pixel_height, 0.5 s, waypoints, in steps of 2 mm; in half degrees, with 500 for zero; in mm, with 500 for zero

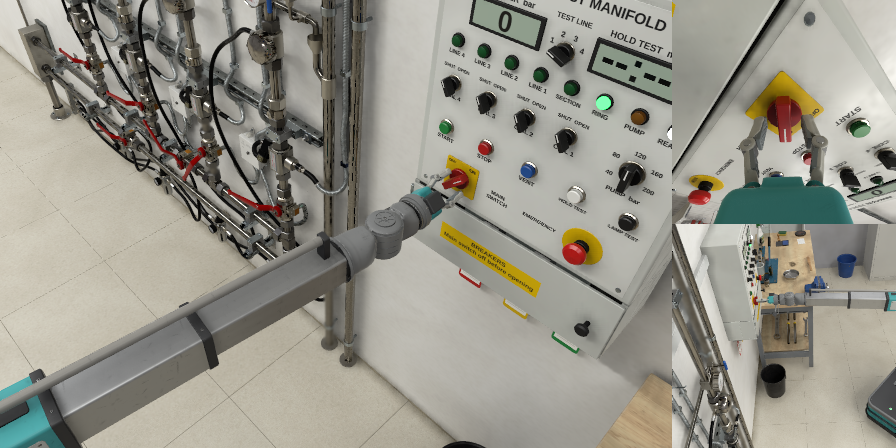R 226 731 864, 71 0 70, -50 -71 50, 38. Camera 2020, 0 70 72, 100 0 0

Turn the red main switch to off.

R452182644500500500462
